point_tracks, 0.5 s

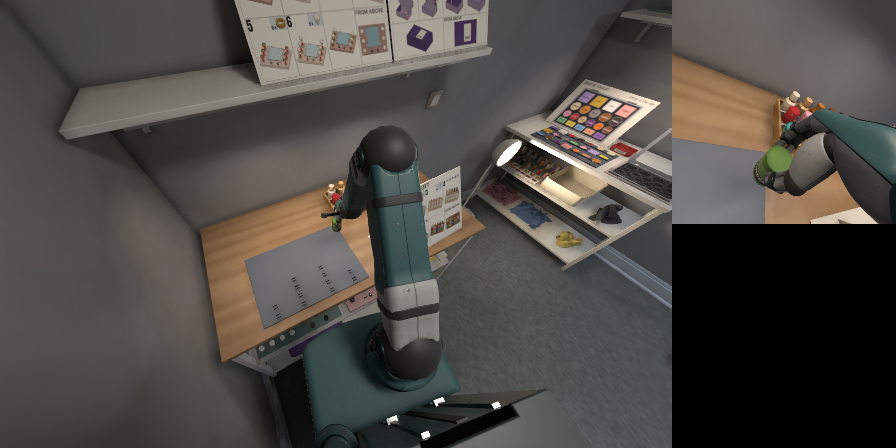R 5 -16 960, -16 62 77, 1 -78 63, 36, tips 15 21 124, 24 71 126, 7 72 126. Base. Head -16 51. Camera 859, 0 -62 -78
0: (341.2, 199.9, 0.868)
1: (336.0, 224.5, 0.943)
2: (336.1, 214.4, 0.978)
3: (0.015, 0.021, 0.124)
4: (0.024, 0.071, 0.126)
5: (0.007, 0.072, 0.126)
base: (0.000, 0.000, 0.000)
head: (-0.278, 0.897)

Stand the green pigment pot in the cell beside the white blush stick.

0: (363.3, 181.4, 0.912)
1: (355.7, 204.4, 0.994)
2: (356.9, 197.9, 1.019)
3: (0.016, 0.034, 0.122)
4: (0.023, 0.064, 0.124)
5: (0.007, 0.065, 0.124)
